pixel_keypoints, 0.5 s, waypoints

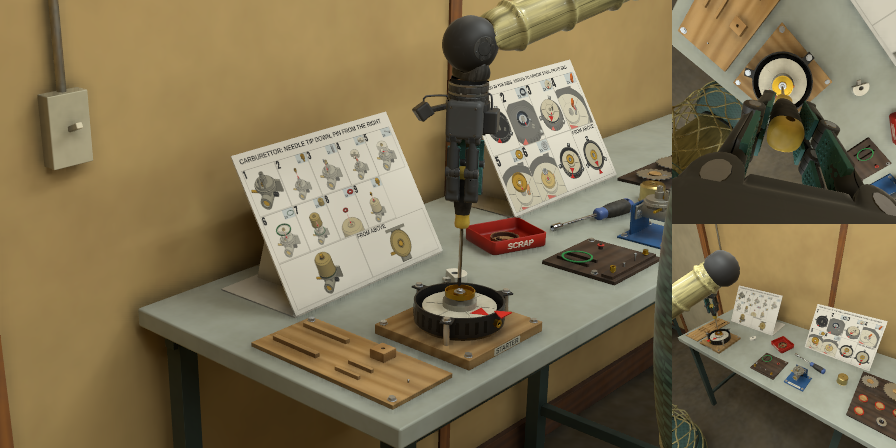R 207 -60 1802, 0 94 34, 28 -33 90, 31. Camera 809, -1 -94 -34

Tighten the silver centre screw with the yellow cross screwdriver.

R629340501625450509628445493
